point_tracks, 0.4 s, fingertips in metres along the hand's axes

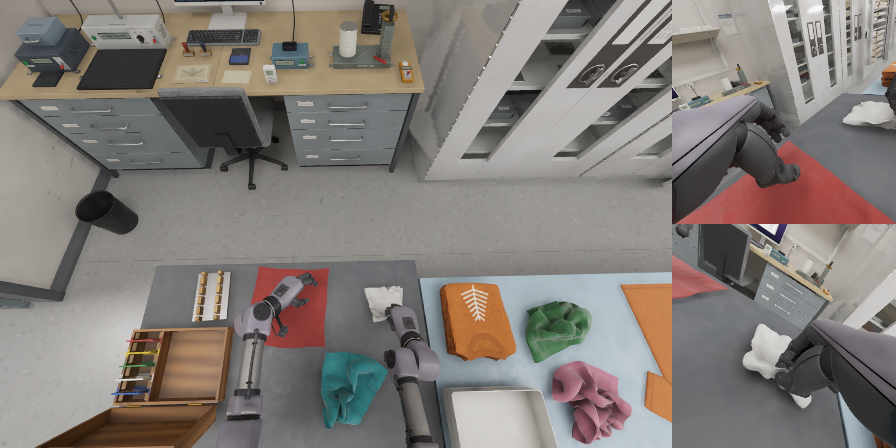R 184 321 898, -15 27 95, -2 -96 27, 0, tips 15 42 123, 21 55 125, 5 53 125, -12 43 56, -28 40 51. L -89 228 871, 47 27 84, -39 92 -8, 43, tips 15 -18 124, 23 -76 125, 5 -76 125, -11 -40 66, -27 -37 59. Base. Camera 1777, 0 -41 -91
0: (401.7, 318.6, 0.783)
1: (388.4, 318.7, 0.895)
2: (387.9, 312.6, 0.900)
3 thumb: (0.015, 0.042, 0.123)
4 index: (0.021, 0.055, 0.125)
5 middle: (0.005, 0.053, 0.125)
6 ring: (-0.012, 0.043, 0.056)
7 little: (-0.028, 0.040, 0.051)
10: (286.1, 288.8, 0.770)
11: (304.7, 299.8, 0.868)
12: (312.1, 282.2, 0.873)
13 thumb: (0.015, -0.018, 0.124)
14 index: (0.023, -0.076, 0.125)
15 middle: (0.005, -0.076, 0.125)
16 ring: (-0.011, -0.040, 0.066)
17 little: (-0.027, -0.037, 0.059)
base: (0.000, 0.000, 0.000)

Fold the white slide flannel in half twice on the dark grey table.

0: (405.3, 329.5, 0.773)
1: (390.6, 328.6, 0.883)
2: (390.1, 322.4, 0.889)
3 thumb: (0.018, 0.063, 0.113)
4 index: (0.020, 0.044, 0.121)
5 middle: (0.005, 0.043, 0.119)
6 ring: (-0.012, 0.042, 0.057)
7 little: (-0.027, 0.040, 0.051)
10: (286.1, 288.8, 0.770)
11: (304.8, 299.8, 0.868)
12: (312.2, 282.2, 0.873)
14 index: (0.024, -0.076, 0.125)
16 ring: (-0.012, -0.040, 0.065)
